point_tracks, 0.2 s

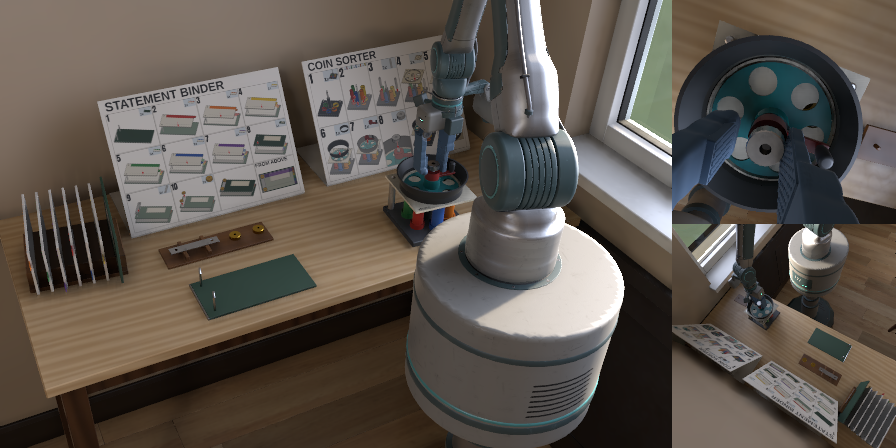R 225 -131 1745, -3 80 59, 89 -24 38, 36. Base. Camera 1076, 3 -81 -59
0: (444.0, 114.8, 1.674)
1: (426.7, 166.1, 1.735)
2: (448.6, 160.6, 1.756)
base: (0.000, 0.000, 0.000)

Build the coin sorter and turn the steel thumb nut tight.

0: (443.6, 113.8, 1.678)
1: (428.1, 166.4, 1.734)
2: (446.5, 158.5, 1.763)
